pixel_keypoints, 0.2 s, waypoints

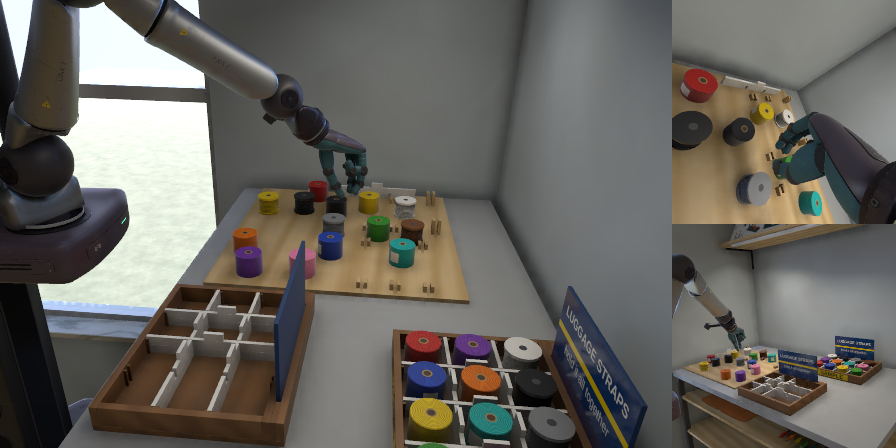R 21 -70 1039, 17 93 32, 79 -33 52, 15, tips 15 32 125, 23 62 125, 7 62 126, -10 40 66, -22 39 59. Base. Camera 455, 2 -91 -41

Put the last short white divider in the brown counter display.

R505354527510444527522433535t500499500i500500500m500501500r500500500l501500500
